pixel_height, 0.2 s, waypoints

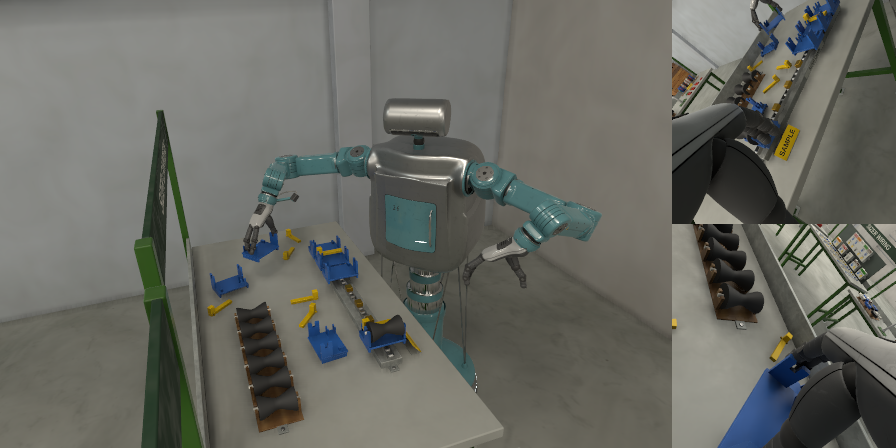R -284 710 1418, -1 100 0, -56 0 -83, 96, tips 15 -16 121, 21 109 123, 4 100 126. L 373 658 1031, 0 100 0, 96 0 -27, 96, tips 15 22 118, 21 -115 119, 5 -115 120. Base. Camera 849, -2 42 91, 100 5 0

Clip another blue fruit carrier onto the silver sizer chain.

R275246146499512499495t500512503i500490503m500497499 L494282191500500500500t500500500i500500500 B500500500
